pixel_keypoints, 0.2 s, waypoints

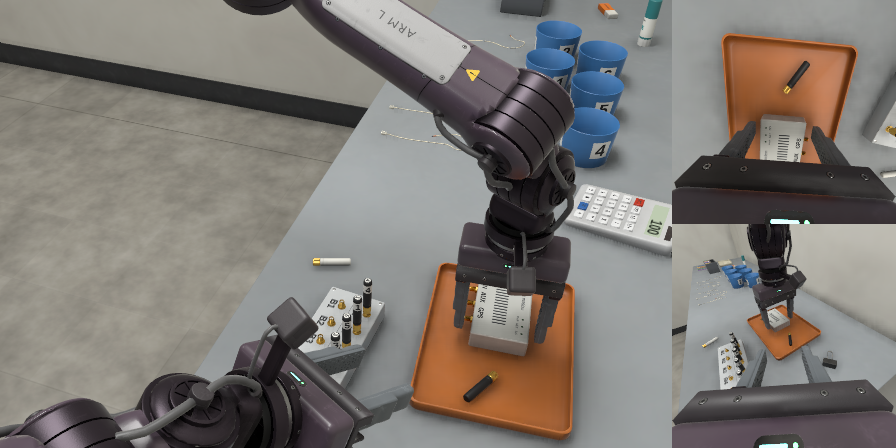R 33 135 635, 67 -4 74, 67 46 -58, 50. L 187 112 822, 0 78 63, -96 -16 21, 79. Camera 642, 0 -78 -63

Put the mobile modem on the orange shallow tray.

R438773500510693500565762500 L671486477597597483714629475
